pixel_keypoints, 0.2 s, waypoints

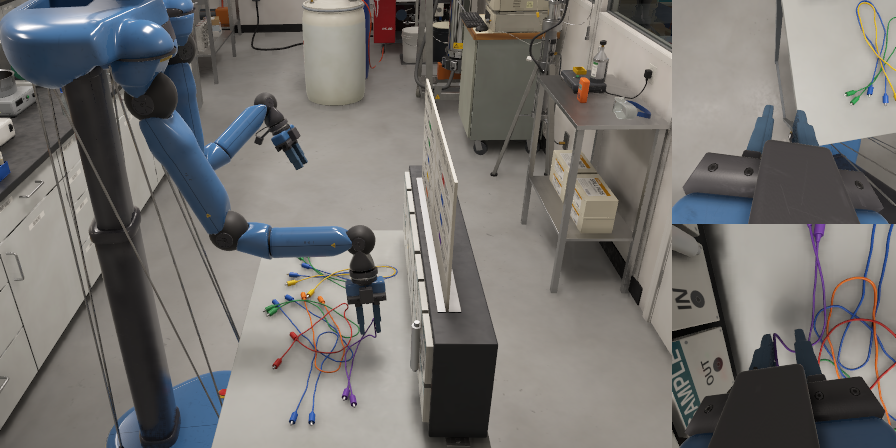R 84 256 1605, 12 97 22, -99 12 3, 28. L -118 -202 2152, 49 83 27, -34 47 -82, 28. Base. Camera 1094, -3 -87 -49

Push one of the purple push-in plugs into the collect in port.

R518630455531708430511709430 L445361500 B501500500
